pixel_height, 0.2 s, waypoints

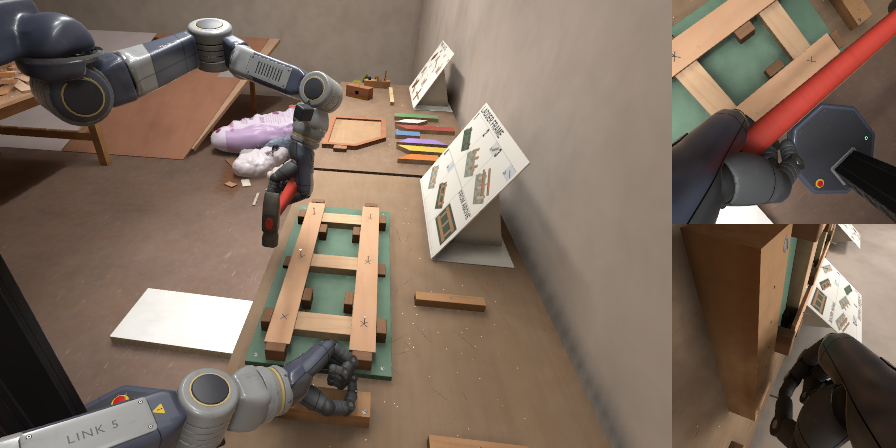R 50 525 344, 88 47 -9, 10 0 99, 0, tips 18 40 106, 19 52 108, 6 44 67, -10 42 59, -21 41 54. L -130 391 674, -82 55 -13, -56 -74 37, 0, tips 35 -65 102, 21 -42 64, 5 -40 64, -10 -37 60, -22 -34 57. Base. Camera 573, 2 55 84, 100 -3 0

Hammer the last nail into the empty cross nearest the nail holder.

R359388061t500502499i500497498m500500500r500501499l501499500 L264200183498500499500t500499500i500499496m500498498r499493493l500493490 B500500500
